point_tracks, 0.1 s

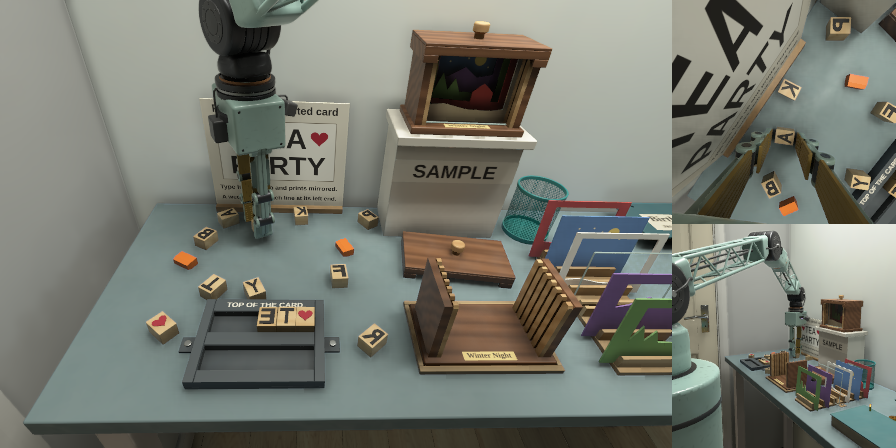R -151 -13 732, -5 80 60, 48 54 -69, 47. Camera 471, 5 -80 -60
0: (251.5, 160.0, 0.660)
1: (250.5, 207.1, 0.755)
2: (262.5, 225.7, 0.709)

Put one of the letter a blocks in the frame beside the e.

0: (250.7, 160.3, 0.660)
1: (253.5, 212.8, 0.741)
2: (258.3, 220.2, 0.723)
